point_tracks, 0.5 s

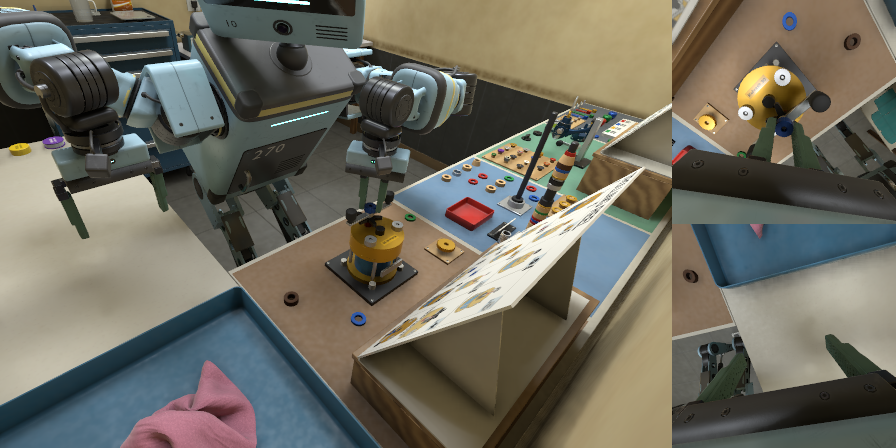R -341 -14 587, -6 79 61, -75 36 -55, 110. L 71 -41 739, -7 79 61, -96 -21 17, 23. Base. Camera 577, 6 -79 -61
0: (98.9, 146.1, 0.514)
1: (164.2, 201.2, 0.623)
2: (77.6, 229.6, 0.551)
10: (378.2, 148.8, 0.666)
11: (359.7, 200.8, 0.743)
12: (380.5, 205.0, 0.736)
base: (0.000, 0.000, 0.000)

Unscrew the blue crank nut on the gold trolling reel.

0: (98.8, 146.2, 0.514)
1: (164.1, 201.3, 0.623)
2: (77.6, 229.7, 0.551)
10: (378.1, 148.7, 0.667)
11: (362.9, 204.5, 0.733)
12: (377.1, 201.2, 0.746)
